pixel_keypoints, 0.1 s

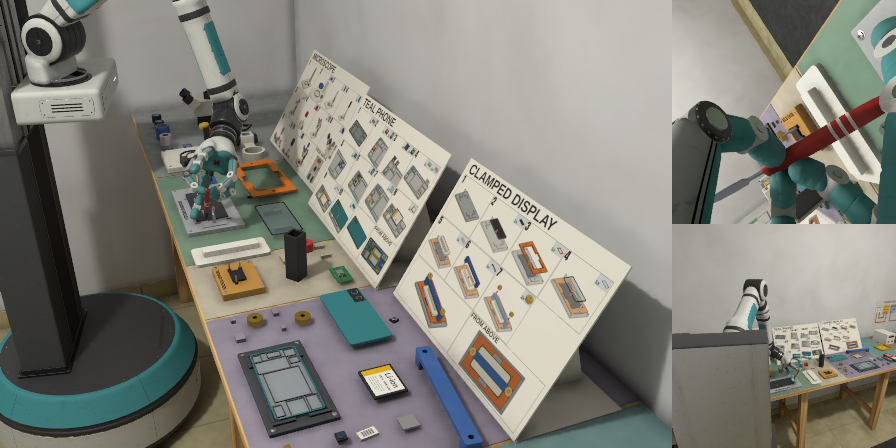R -281 -63 1535, -12 84 -54, 98 19 9, 7, tips 0 -12 131, 90 -29 145, 7 8 131, -7 8 132, -90 -29 145. Base. Camera 747, -1 -89 -46

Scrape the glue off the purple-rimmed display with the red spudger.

R383395503367456503376459503t500514491i500500500m498485488r505484485l500500500 B500500500
